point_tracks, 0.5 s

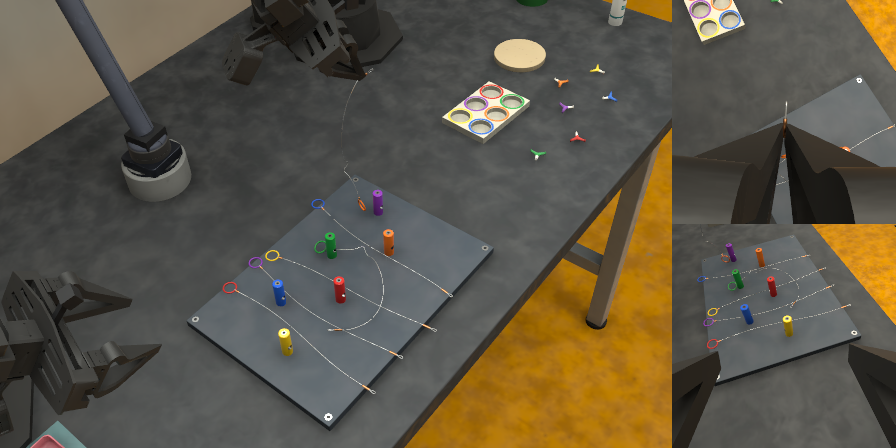R -203 105 785, 69 1 73, 57 61 -55, 66. L 24 -188 980, 54 46 70, 30 68 -68, 1. Camera 819, -7 -69 -72
0: (14.9, 338.6, 0.698)
1: (114.6, 298.9, 0.809)
2: (151.4, 357.5, 0.762)
10: (299.2, 10.2, 0.896)
11: (357.1, 77.4, 0.973)
12: (351.8, 68.2, 0.987)

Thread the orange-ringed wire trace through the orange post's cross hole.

0: (15.2, 338.6, 0.698)
1: (115.0, 298.9, 0.809)
2: (151.7, 357.5, 0.762)
10: (307.1, -2.7, 0.872)
11: (367.0, 75.1, 0.936)
12: (366.6, 65.3, 0.950)
